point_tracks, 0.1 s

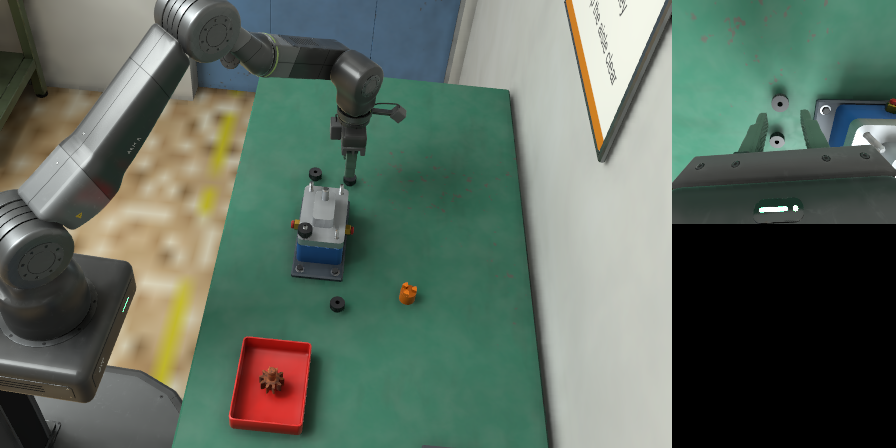R 27 -127 1594, -6 66 75, 3 75 -66, 42. Base. Camera 1175, 6 -66 -75
0: (352.8, 118.2, 1.504)
1: (347.5, 151.7, 1.614)
2: (348.8, 172.6, 1.573)
base: (0.000, 0.000, 0.000)

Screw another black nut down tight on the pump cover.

0: (353.6, 120.5, 1.517)
1: (347.7, 153.6, 1.627)
2: (351.0, 174.3, 1.586)
